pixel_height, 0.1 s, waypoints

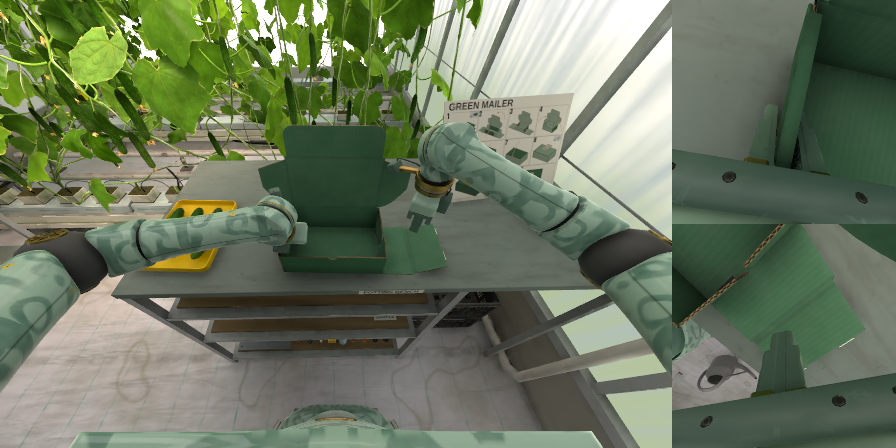R 191 409 354, 1 100 1, 46 -2 89, 0. L -129 488 372, -6 88 47, 100 8 -1, 14. Base. Head 0 49. Camera 513, 0 75 66, 100 0 0

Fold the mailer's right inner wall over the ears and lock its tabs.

R419226100500524500500 L288241014502500501499 B500500500
